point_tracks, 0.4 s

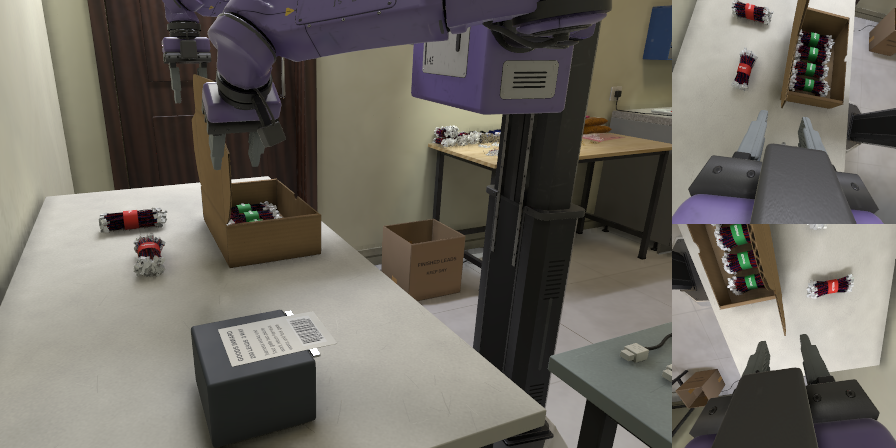R -320 -279 1128, 3 97 23, -92 12 -37, 45. L -149 -101 760, -23 57 79, 92 -13 37, 46. Base. Camera 379, 0 -94 -33
0: (184.5, 38.9, 1.100)
1: (205.0, 95.9, 1.140)
2: (174.7, 96.8, 1.116)
10: (241.7, 93.1, 0.665)
11: (256.0, 153.5, 0.772)
12: (212.1, 157.0, 0.748)
base: (0.000, 0.000, 0.000)

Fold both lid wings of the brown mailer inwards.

0: (187.1, 75.1, 1.117)
1: (205.2, 130.0, 1.155)
2: (180.6, 131.5, 1.136)
10: (235.9, 133.9, 0.724)
11: (246.6, 185.7, 0.828)
12: (213.2, 189.0, 0.808)
